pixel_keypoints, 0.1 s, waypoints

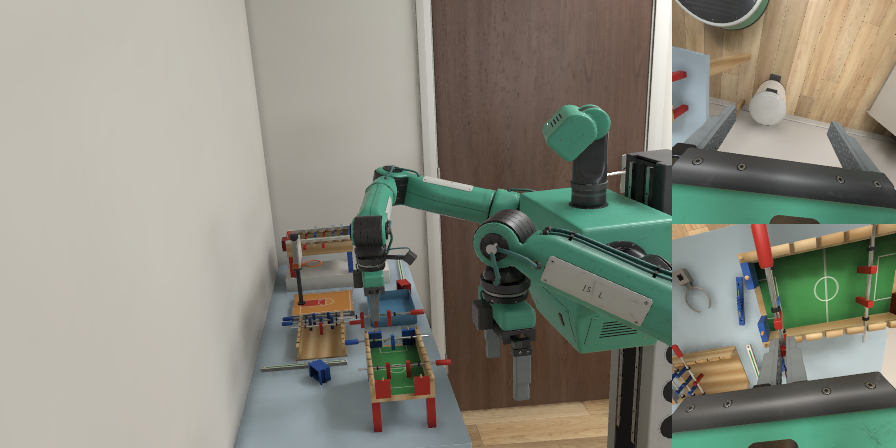R 93 215 1376, 9 95 29, 1 29 -96, 6. L 257 219 874, 9 95 28, 7 28 -96, 110. Base. Camera 1550, -9 -96 -28

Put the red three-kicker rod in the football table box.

R553580463555650462555655466 L667606500684750500654684500 B500500500
